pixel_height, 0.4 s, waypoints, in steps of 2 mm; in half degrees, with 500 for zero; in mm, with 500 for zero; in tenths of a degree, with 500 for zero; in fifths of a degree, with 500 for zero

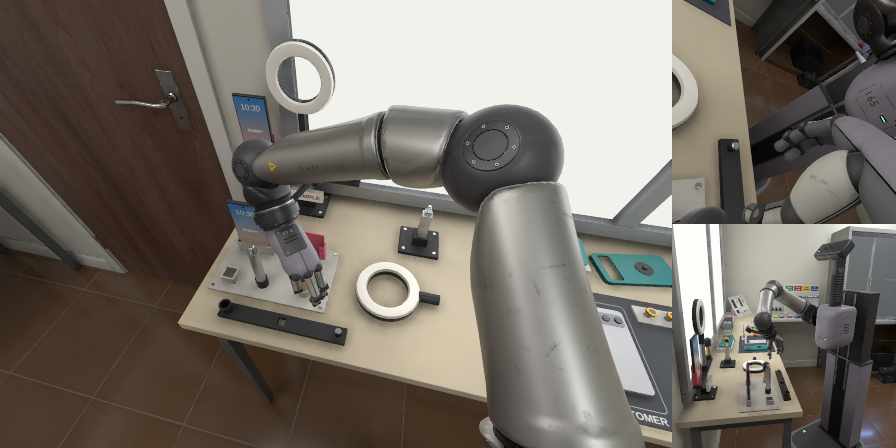R -47 433 264, 0 100 0, 51 0 -86, 52, tips 13 7 104, 20 72 105, 6 72 105, -9 34 55. Base. Head -10 48. Camera 1360, 0 74 67, 100 0 0

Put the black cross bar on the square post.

R278295450500567500501t500500500i500500500m500500500r500500500 B500500500 E501500
